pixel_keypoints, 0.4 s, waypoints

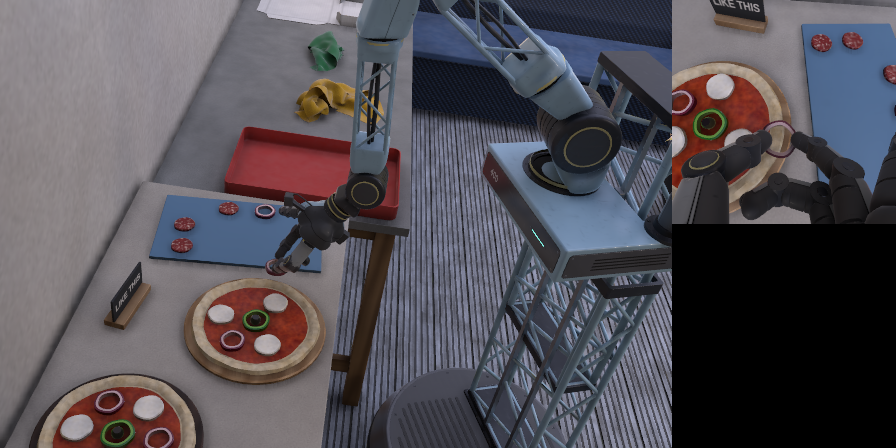R -118 73 1601, -65 56 51, 8 -62 78, 23, tips 0 -27 175, 30 128 154, 0 19 180, -30 -25 119. Camera 1162, 12 -77 -62

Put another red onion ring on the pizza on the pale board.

R491548458454603460455590453t500505498i500501499m500494498r500500500
